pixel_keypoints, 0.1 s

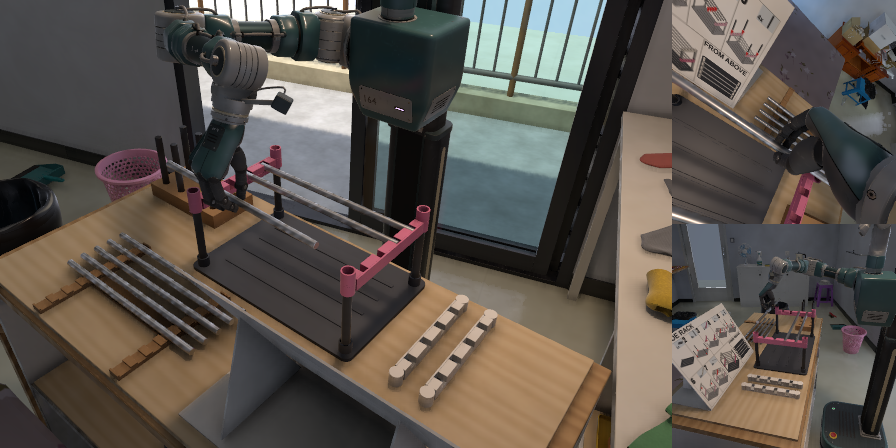R -172 -43 970, 15 66 73, -60 65 -46, 9, tips 15 36 125, 24 60 125, 7 59 125, -10 41 60, -21 40 55. Base. Camera 1536, 2 -82 -58

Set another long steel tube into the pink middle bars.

R409385515434454514426465519t501506498i499499500m500497499r500500500l500500500 B500500500
